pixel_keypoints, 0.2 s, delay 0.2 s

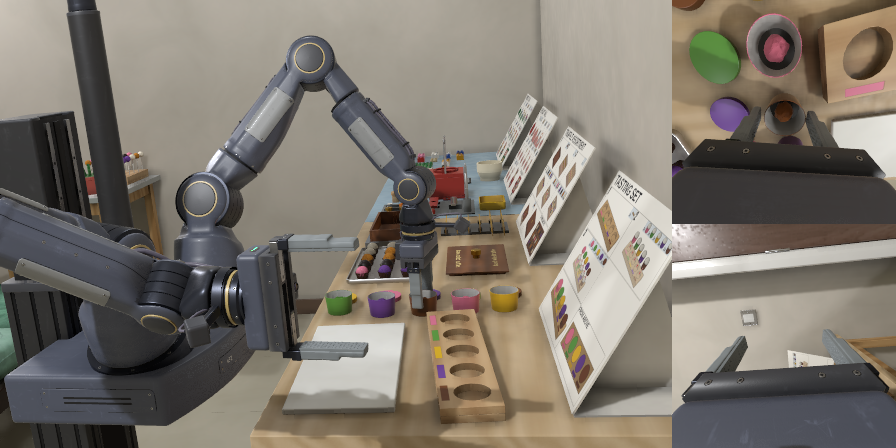R 17 80 801, 96 -3 -30, 9 97 22, 110. L 172 143 1469, 9 97 22, -37 24 -90, 65. Base. Camera 520, -9 -97 -22

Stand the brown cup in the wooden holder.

R413608500 L581517499580612504590595495
